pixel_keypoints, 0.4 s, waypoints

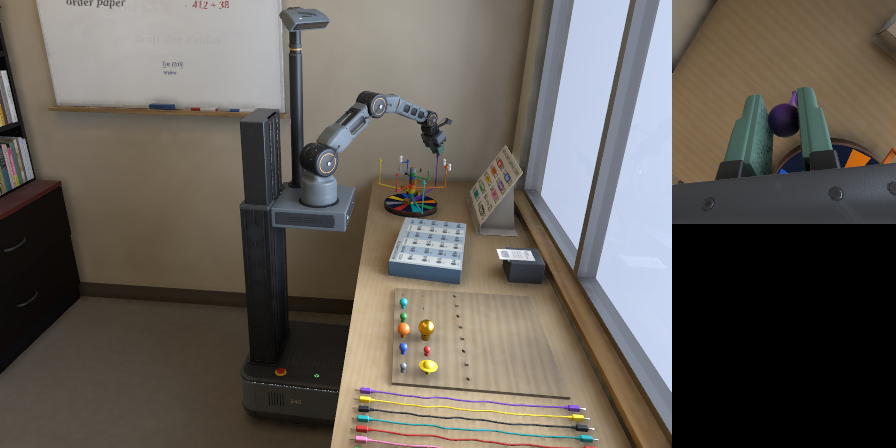R 467 -338 2460, 39 65 66, 66 31 -69, 22. Base. Camera 896, 1 -92 -40

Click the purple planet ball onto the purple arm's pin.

R593359500596386502605390498 B500500500
